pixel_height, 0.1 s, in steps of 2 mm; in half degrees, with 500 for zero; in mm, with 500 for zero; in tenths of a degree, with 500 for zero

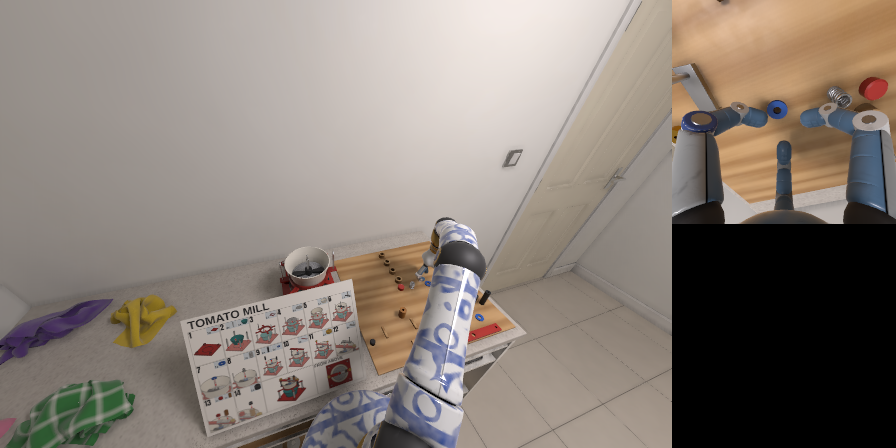R 372 701 622, -2 100 0, -83 -2 56, 40, tips 0 -28 132, 24 14 133, -24 14 132. Base. Camera 1621, 0 57 82, 100 0 0

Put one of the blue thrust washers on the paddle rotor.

R428278457501500499499t500500500i500500500m500500500
